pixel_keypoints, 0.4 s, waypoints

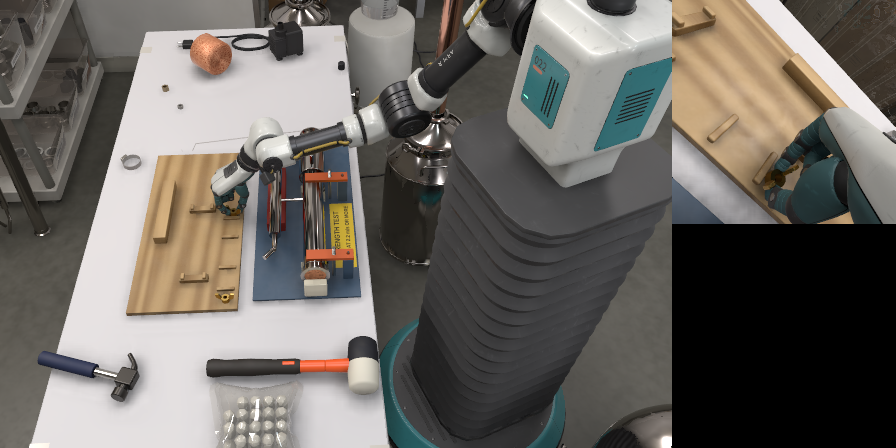R -252 -35 1486, 0 66 75, -97 19 -16, 5, tips 15 32 124, 16 60 125, 7 44 66, -10 40 58, -21 40 53. Base. Camera 1870, 0 -66 -76

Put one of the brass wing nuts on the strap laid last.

R395400476405455477398457478t501510497i501491497m500500497r499501499l500501498 B500500500
